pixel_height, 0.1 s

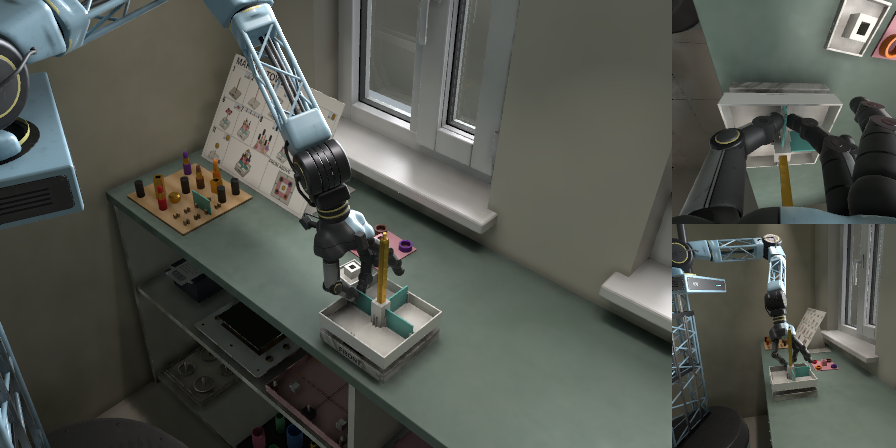R 39 916 1025, 23 97 -7, 69 -11 72, 0, tips 0 -12 175, 30 94 176, 0 11 178, -30 95 177. Base. Camera 1009, 0 59 80, 100 0 0

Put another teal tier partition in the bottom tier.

R355288091t500499499i500501499m500500499r500501500 B500500500
